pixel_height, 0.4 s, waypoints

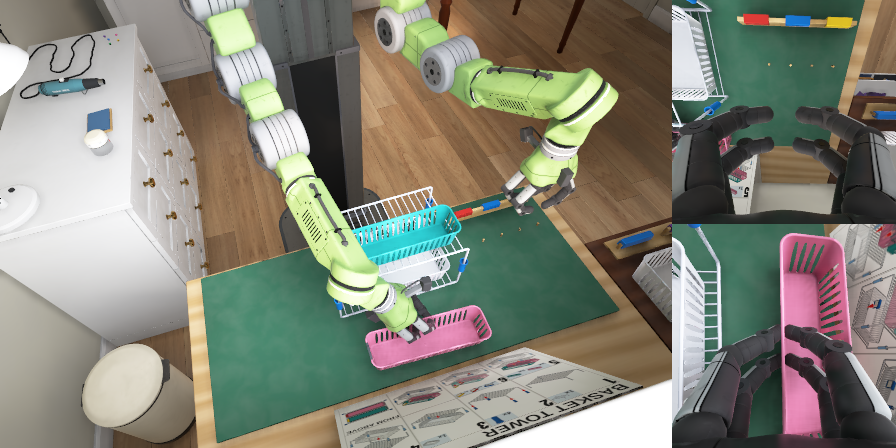R 117 819 332, 54 84 1, 23 -14 -96, 0, tips 19 -6 146, 18 7 146, -18 7 146, -18 -6 146. L 350 669 521, 0 100 -1, 96 0 28, 20, tips 19 18 130, 18 -18 130, -18 -18 131, -18 17 131. Base. Camera 870, -6 80 59, 100 8 0

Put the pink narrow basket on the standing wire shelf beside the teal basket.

R420321060499500501500t500525484i500466475m500466475r500534476 L530203201501500500501t500499500i500500500m500500500r500500500 B500499500
